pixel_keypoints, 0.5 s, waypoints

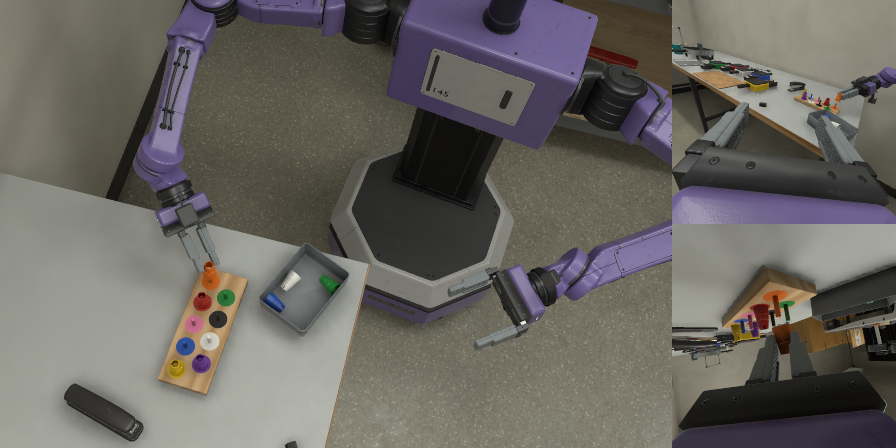R -239 70 1540, 39 91 16, 87 -42 25, 20. L 228 160 1443, -93 34 -16, -37 -83 41, 94. Camera 1530, 7 -42 -90

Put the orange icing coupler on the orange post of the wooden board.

R343469504363563504379551503 L692599500
